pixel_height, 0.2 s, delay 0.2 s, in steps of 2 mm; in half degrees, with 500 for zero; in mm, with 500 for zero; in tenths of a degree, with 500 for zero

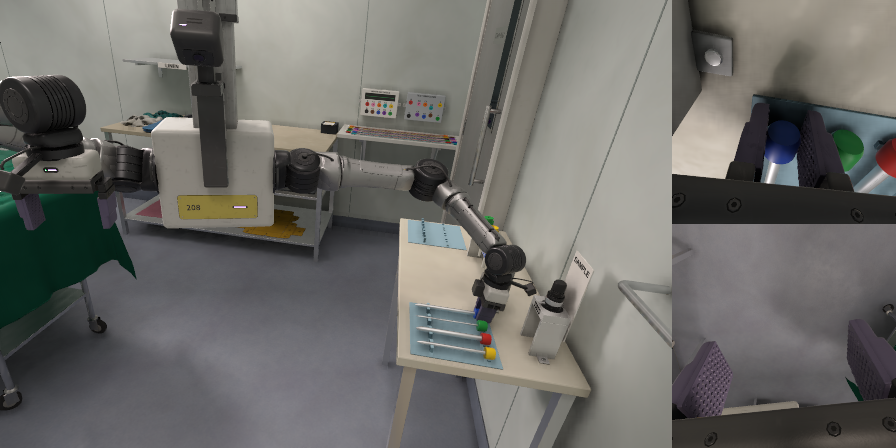R -395 280 549, 0 100 0, -98 0 -19, 94. L 448 642 842, -8 100 2, -15 0 -99, 26. Base. Camera 1464, 3 43 90, 100 -7 0

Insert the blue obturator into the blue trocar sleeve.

L488293442499500492474
